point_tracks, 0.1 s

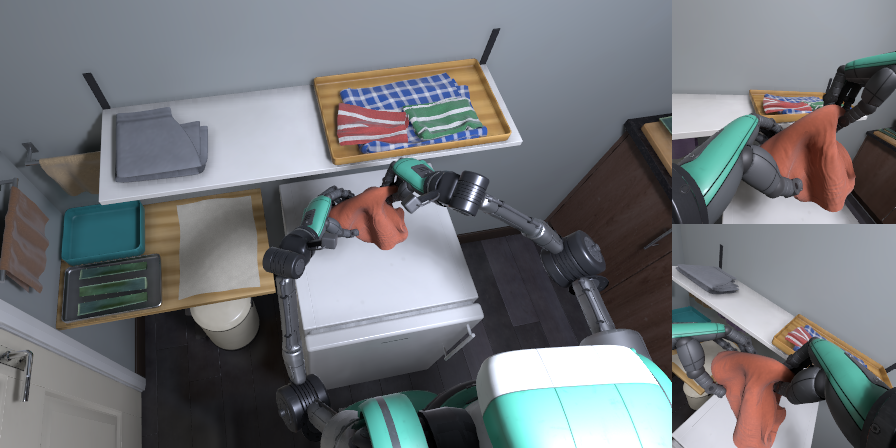R 111 -64 990, -34 40 85, -38 -89 26, 2, tips 15 37 125, 22 55 127, 3 53 126, -12 47 122, -28 48 109. L 33 -22 1028, 70 5 72, 15 96 -21, 64, tips 15 -6 125, 21 -86 126, 4 -85 126, -13 -83 121, -26 -82 111. Base. Camera 1360, 4 -47 -88
0: (414.2, 164.6, 0.888)
1: (389.2, 197.6, 0.987)
2: (384.9, 188.5, 0.993)
3: (0.015, 0.037, 0.125)
4: (0.022, 0.055, 0.127)
5: (0.003, 0.053, 0.126)
6: (-0.012, 0.047, 0.122)
7: (-0.028, 0.048, 0.109)
10: (309.9, 209.3, 0.942)
11: (352.9, 231.7, 1.019)
12: (346.9, 195.0, 1.037)
13: (0.015, -0.006, 0.125)
14: (0.021, -0.086, 0.126)
15: (0.004, -0.085, 0.126)
16: (-0.013, -0.083, 0.121)
17: (-0.026, -0.082, 0.111)
base: (0.000, 0.000, 0.000)

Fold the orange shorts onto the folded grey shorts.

0: (414.4, 164.5, 0.888)
1: (389.1, 197.1, 0.987)
2: (385.2, 188.9, 0.993)
3: (0.018, 0.062, 0.115)
4: (0.020, 0.038, 0.120)
5: (0.004, 0.045, 0.122)
10: (309.9, 209.4, 0.942)
11: (352.7, 230.1, 1.019)
12: (347.2, 196.7, 1.036)
13: (0.015, -0.010, 0.125)
14: (0.021, -0.082, 0.126)
15: (0.004, -0.080, 0.126)
16: (-0.013, -0.078, 0.121)
17: (-0.027, -0.086, 0.109)
